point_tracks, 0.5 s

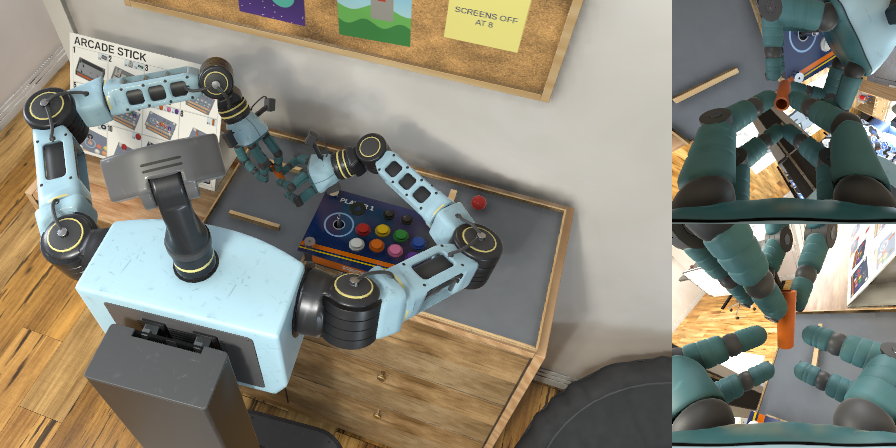R -122 -81 1367, -92 28 28, 7 -58 81, 26, tips 19 -21 109, 19 22 110, -19 17 109, -19 -16 109. L -141 -110 1333, 40 77 51, 66 15 -74, 8, tips 18 10 131, 19 -14 131, -19 -6 130, -19 5 130. Base. Camera 1227, -1 -59 -81
0: (329.2, 167.9, 1.334)
1: (276.3, 190.8, 1.348)
2: (279.4, 179.5, 1.386)
3: (0.019, -0.021, 0.109)
4: (0.019, 0.022, 0.110)
5: (-0.019, 0.017, 0.109)
6: (-0.019, -0.016, 0.109)
10: (240.2, 121.4, 1.272)
11: (271.3, 170.7, 1.322)
12: (263.6, 169.5, 1.343)
13: (0.018, 0.010, 0.131)
14: (0.019, -0.014, 0.131)
15: (-0.019, -0.006, 0.130)
16: (-0.019, 0.005, 0.130)
base: (0.000, 0.000, 0.000)

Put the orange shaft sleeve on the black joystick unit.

0: (335.8, 165.7, 1.330)
1: (282.7, 188.7, 1.345)
2: (285.6, 177.5, 1.382)
4: (0.019, 0.021, 0.109)
5: (-0.019, 0.021, 0.109)
6: (-0.019, -0.021, 0.109)
10: (240.2, 121.4, 1.272)
11: (270.2, 170.5, 1.325)
12: (264.6, 169.7, 1.340)
13: (0.018, 0.000, 0.126)
14: (0.019, 0.003, 0.125)
15: (-0.019, 0.006, 0.124)
16: (-0.019, -0.007, 0.124)
